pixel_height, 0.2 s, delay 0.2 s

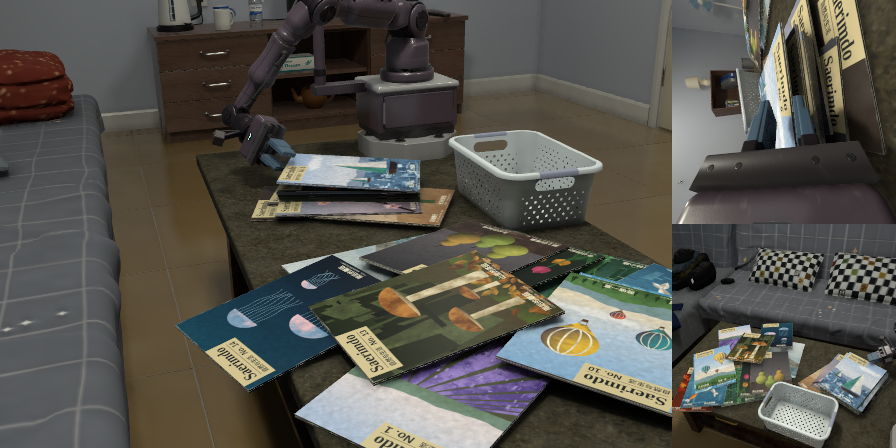R -124 426 1513, 59 35 -73, -47 88 4, 24. Camera 503, -1 35 94, 100 3 0

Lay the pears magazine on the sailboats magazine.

R268151094500500502499
